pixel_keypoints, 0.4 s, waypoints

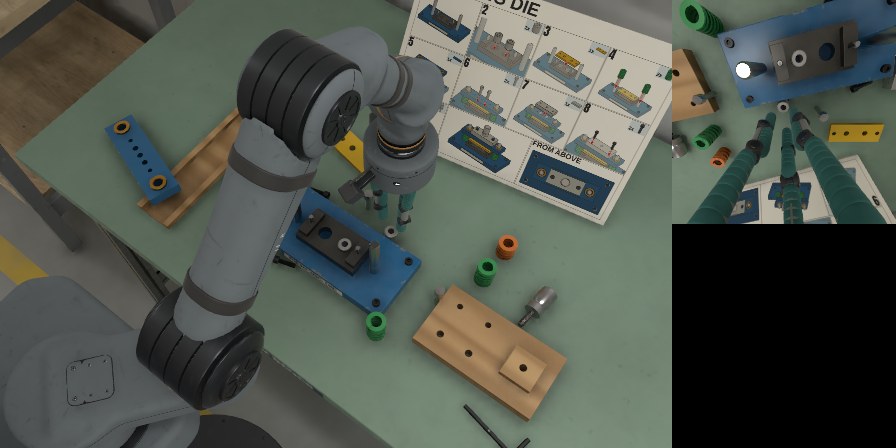R 95 -16 1032, 5 48 88, -99 -10 11, 26. Camera 970, -4 -48 -88

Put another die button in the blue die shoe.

R559444542573503537541499538
